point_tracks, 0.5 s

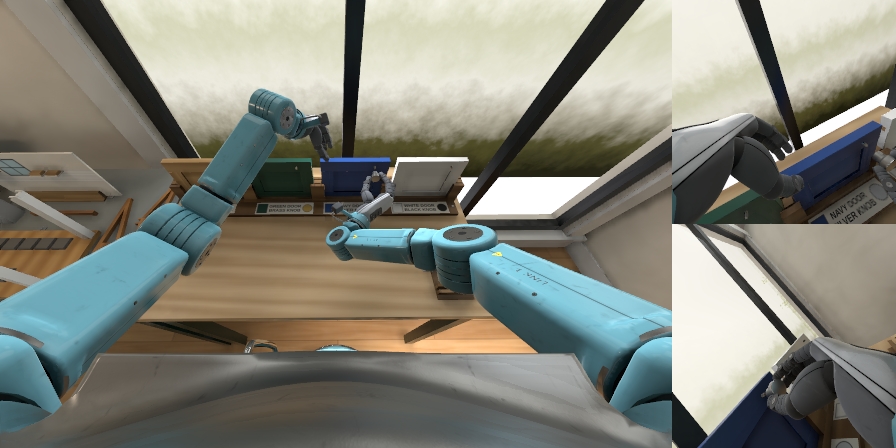R 116 -130 654, -1 -83 56, 99 -10 -13, 19, tips 14 29 125, 24 63 126, 7 64 125. L -27 -206 629, 40 51 77, -2 84 -54, 34, tips 15 -22 125, 24 -71 126, 6 -71 126. Base. Head 0 56. Camera 631, 0 -56 -83
0: (379.7, 211.3, 0.587)
1: (367.9, 179.2, 0.656)
2: (381.4, 177.5, 0.651)
3: (0.014, 0.029, 0.125)
4: (0.024, 0.063, 0.126)
5: (0.007, 0.064, 0.125)
10: (303.8, 112.0, 0.537)
11: (324.8, 156.4, 0.615)
12: (325.7, 143.6, 0.644)
13: (0.015, -0.022, 0.125)
14: (0.024, -0.071, 0.126)
15: (0.006, -0.071, 0.126)
base: (0.000, 0.000, 0.000)
head: (0.000, 0.978)

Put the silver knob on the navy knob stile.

0: (378.9, 207.9, 0.592)
1: (369.8, 176.2, 0.661)
2: (378.2, 175.1, 0.658)
3: (0.016, 0.040, 0.122)
4: (0.023, 0.055, 0.124)
5: (0.007, 0.060, 0.124)
10: (312.5, 118.2, 0.562)
11: (333.1, 159.7, 0.638)
12: (333.0, 147.3, 0.668)
15: (0.006, -0.072, 0.126)
